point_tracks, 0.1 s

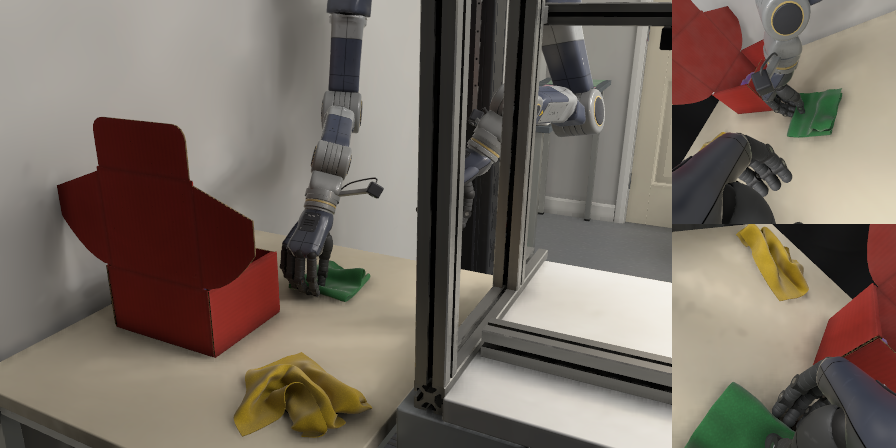R -36 114 1254, 5 92 38, -45 36 -82, 14, tips 15 31 124, 21 61 125, 4 60 125, -12 60 122, -28 62 109. L 199 -3 1222, 2 94 34, 98 -9 19, 40, tips 15 -19 124, 21 -74 125, 4 -74 126, -12 -75 122, -28 -76 109. Base. Camera 549, -3 -94 -34
0: (311.6, 224.9, 1.209)
1: (320.1, 280.8, 1.268)
2: (311.4, 288.9, 1.240)
3: (0.015, 0.031, 0.124)
4: (0.021, 0.061, 0.125)
5: (0.004, 0.060, 0.125)
6: (-0.012, 0.060, 0.122)
7: (-0.028, 0.062, 0.109)
10: (447.4, 156.7, 1.181)
11: (461.0, 219.9, 1.227)
12: (429.4, 223.0, 1.216)
13: (0.015, -0.019, 0.124)
14: (0.021, -0.074, 0.125)
15: (0.004, -0.074, 0.126)
16: (-0.012, -0.075, 0.122)
17: (-0.028, -0.076, 0.109)
base: (0.000, 0.000, 0.000)

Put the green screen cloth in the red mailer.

0: (310.8, 225.8, 1.206)
1: (318.4, 282.7, 1.262)
2: (311.9, 288.8, 1.241)
3: (0.015, 0.036, 0.124)
4: (0.021, 0.057, 0.125)
5: (0.004, 0.055, 0.125)
6: (-0.013, 0.055, 0.122)
7: (-0.028, 0.058, 0.109)
10: (447.3, 156.8, 1.181)
11: (460.9, 220.0, 1.227)
12: (429.4, 223.1, 1.216)
13: (0.015, -0.020, 0.124)
15: (0.004, -0.074, 0.125)
16: (-0.012, -0.074, 0.122)
